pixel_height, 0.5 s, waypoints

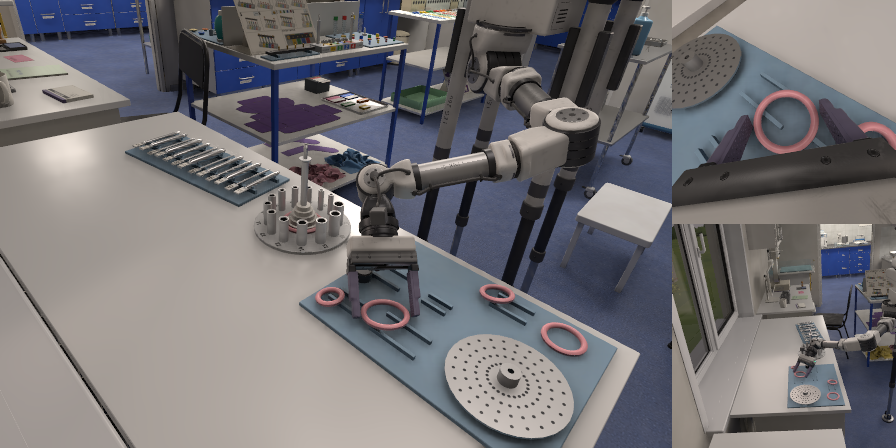R 117 503 548, 9 60 -80, -99 0 -11, 87. Base. Camera 529, 4 53 85, 100 -7 0

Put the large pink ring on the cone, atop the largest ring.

R386303038500500500488 B500500500
